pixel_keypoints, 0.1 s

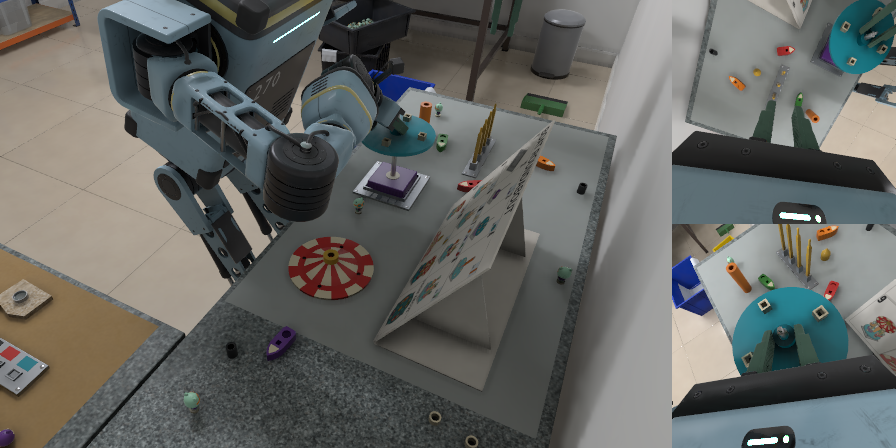R 130 -213 1121, 54 24 81, 63 52 -58, 29. L 355 -416 1111, -8 88 46, -96 -20 21, 24. Base. Camera 1549, 0 -75 -66

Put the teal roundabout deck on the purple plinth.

R531337521554368512561373527 L677128500 B500500500
